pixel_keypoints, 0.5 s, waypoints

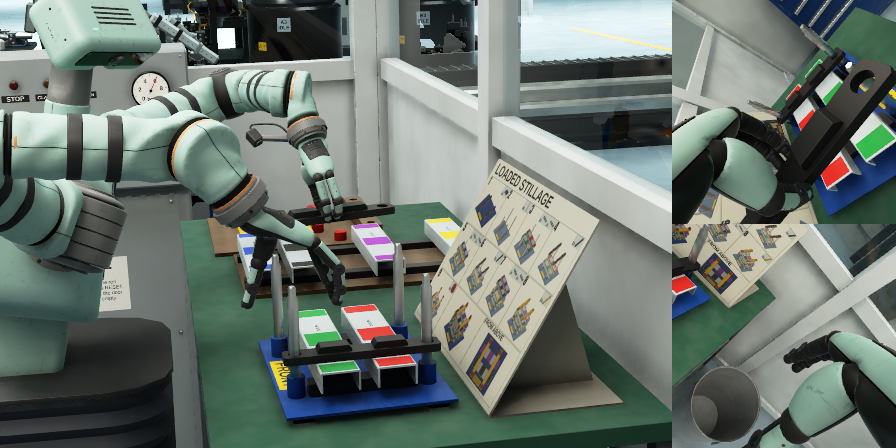R -50 83 1265, 3 97 26, 99 -7 16, 81, tips 13 -10 103, 18 89 104, 3 90 105. L -15 -19 1759, 19 93 32, -36 -23 90, 25, tips 14 -21 104, 18 -58 105, 4 -58 105. Base. Camera 648, -3 -97 -26

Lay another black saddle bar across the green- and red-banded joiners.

R451454500411612500498602500 L480392459495501455499509461t500482495i499512497m500506498 B500500500
